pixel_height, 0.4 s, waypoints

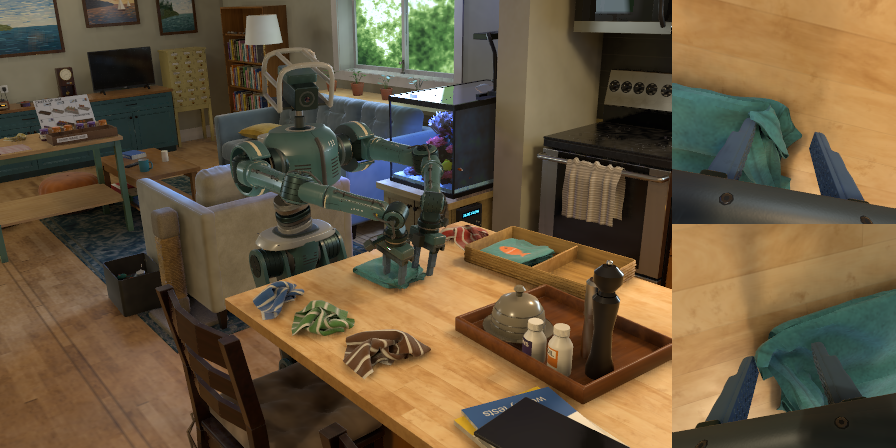R 133 801 1792, -3 97 24, -60 -21 77, 54. L 223 810 1855, -14 99 -1, 58 7 -81, 54. Base. Camera 843, -2 33 94, 100 5 0

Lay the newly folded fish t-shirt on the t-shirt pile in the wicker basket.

R393274042 L430270038477496484500 B500500500
